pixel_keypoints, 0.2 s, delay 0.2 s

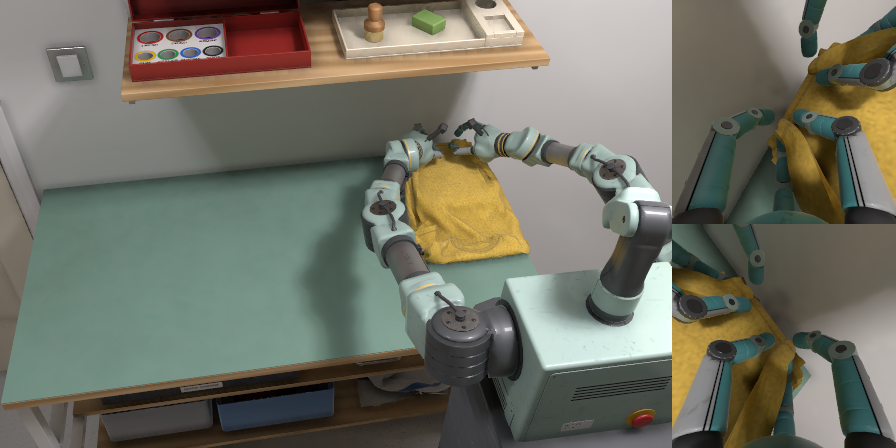R 325 -217 1823, -57 -14 81, 75 -50 44, 22, tips 0 -21 146, 18 10 146, -12 9 145. L 233 -210 1814, 34 -23 91, 88 42 -22, 22, tips 0 20 146, 17 -10 146, -15 -9 145. Base. Camera 1993, 1 -71 -70

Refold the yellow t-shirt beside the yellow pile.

R656377498615380497628367499t500502500i500500500m489503504 L576387498595384498577372499t500499500i499501500m493498502 B500500500
